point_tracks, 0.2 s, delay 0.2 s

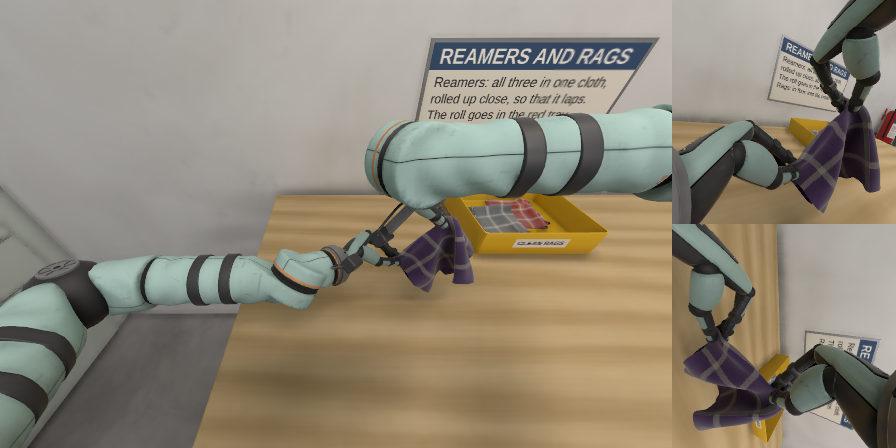R 173 -6 405, 67 57 47, -10 -56 82, 0, tips 13 30 104, 18 41 105, 4 44 104. L 111 63 461, 89 35 28, -7 72 -69, 0, tips 13 -30 105, 19 -41 105, 3 -42 102. Base. Head 0 30. Camera 491, 0 -77 -64
0: (399.6, 170.8, 0.348)
1: (441.8, 222.7, 0.396)
2: (436.4, 216.1, 0.413)
3: (0.013, 0.030, 0.104)
4: (0.018, 0.041, 0.105)
5: (0.004, 0.044, 0.104)
10: (336.9, 234.7, 0.428)
11: (394.0, 260.6, 0.454)
12: (393.0, 252.0, 0.468)
13: (0.013, -0.030, 0.105)
14: (0.019, -0.041, 0.105)
15: (0.003, -0.042, 0.102)
base: (0.000, 0.000, 0.000)
head: (0.001, 0.522)

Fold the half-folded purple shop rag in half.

0: (395.2, 171.7, 0.349)
1: (441.9, 220.9, 0.394)
2: (436.4, 214.4, 0.411)
3: (0.016, 0.058, 0.091)
4: (0.015, 0.021, 0.094)
5: (0.004, 0.037, 0.101)
10: (338.0, 238.6, 0.434)
11: (396.7, 260.9, 0.456)
12: (395.5, 252.3, 0.470)
13: (0.017, -0.060, 0.090)
14: (0.014, -0.021, 0.094)
15: (0.004, -0.040, 0.101)
head: (0.001, 0.520)
